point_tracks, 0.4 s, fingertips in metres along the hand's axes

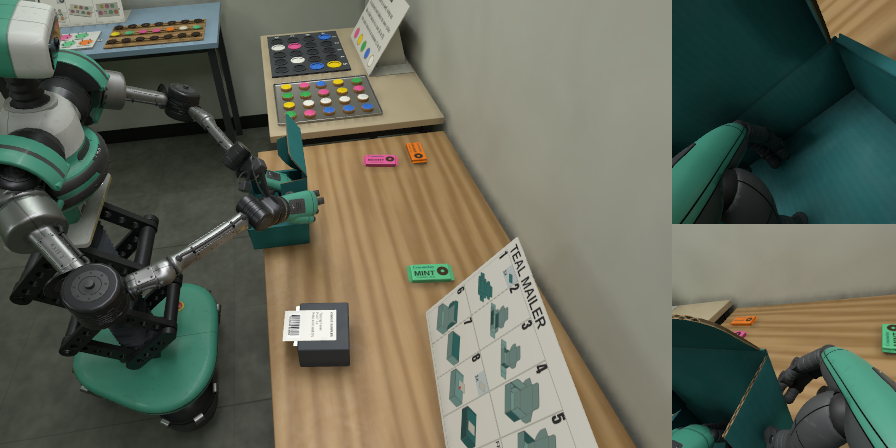R -87 -63 1134, -9 -7 99, 99 -11 8, 31, tips 14 22 125, 24 69 126, 6 67 125, -10 40 66, -22 39 60. L -156 -44 1318, 3 71 70, -99 11 -7, 56, tips 14 -12 124, 23 -84 125, 6 -82 124, -10 -40 64, -22 -39 58. Base. Camera 1706, -3 -71 -70
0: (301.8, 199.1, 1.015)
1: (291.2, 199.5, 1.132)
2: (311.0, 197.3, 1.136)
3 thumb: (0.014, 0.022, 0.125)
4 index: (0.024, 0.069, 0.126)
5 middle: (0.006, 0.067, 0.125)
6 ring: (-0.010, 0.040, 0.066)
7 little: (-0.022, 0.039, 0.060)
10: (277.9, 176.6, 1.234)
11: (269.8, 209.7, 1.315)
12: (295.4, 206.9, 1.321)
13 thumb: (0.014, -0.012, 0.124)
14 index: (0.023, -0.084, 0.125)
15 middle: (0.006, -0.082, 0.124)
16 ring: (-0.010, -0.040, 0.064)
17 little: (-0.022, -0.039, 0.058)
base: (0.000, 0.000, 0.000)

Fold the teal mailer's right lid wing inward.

0: (303.7, 194.7, 1.027)
1: (298.9, 194.9, 1.145)
2: (306.9, 194.0, 1.147)
3 thumb: (0.017, 0.046, 0.117)
4 index: (0.022, 0.056, 0.122)
5 middle: (0.005, 0.055, 0.120)
6 ring: (-0.010, 0.040, 0.064)
7 little: (-0.021, 0.039, 0.058)
10: (278.5, 180.0, 1.244)
11: (269.6, 212.3, 1.325)
12: (295.0, 209.9, 1.332)
13 thumb: (0.015, -0.012, 0.124)
14 index: (0.023, -0.083, 0.125)
15 middle: (0.006, -0.083, 0.125)
17 little: (-0.021, -0.039, 0.057)
